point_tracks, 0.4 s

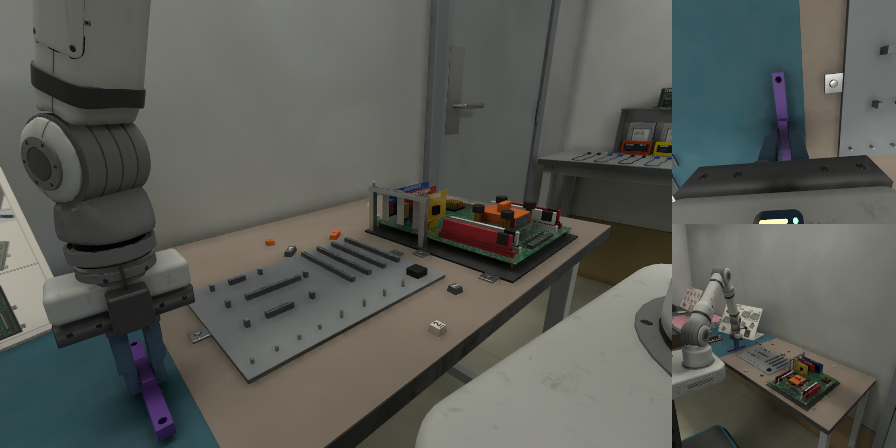R -198 156 355, 3 95 32, 78 -22 58, 14. Base. Camera 268, -3 -95 -32
0: (117.9, 268.4, 0.317)
1: (126.1, 380.9, 0.345)
2: (162.0, 365.6, 0.365)
base: (0.000, 0.000, 0.000)

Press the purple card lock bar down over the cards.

0: (161.4, 182.7, 0.335)
1: (172.5, 294.2, 0.367)
2: (191.6, 288.1, 0.378)
